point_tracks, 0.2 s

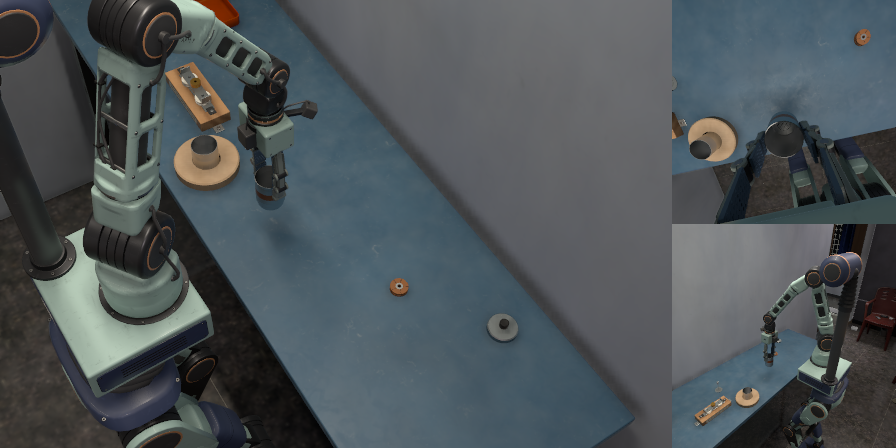R -128 -87 1664, -3 59 81, 56 68 -47, 56. Base. Camera 1492, 3 -58 -82
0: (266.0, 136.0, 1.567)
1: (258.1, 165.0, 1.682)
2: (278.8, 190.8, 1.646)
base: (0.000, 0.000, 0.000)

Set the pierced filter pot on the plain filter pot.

0: (248.3, 118.4, 1.591)
1: (242.1, 148.6, 1.705)
2: (260.7, 172.0, 1.672)
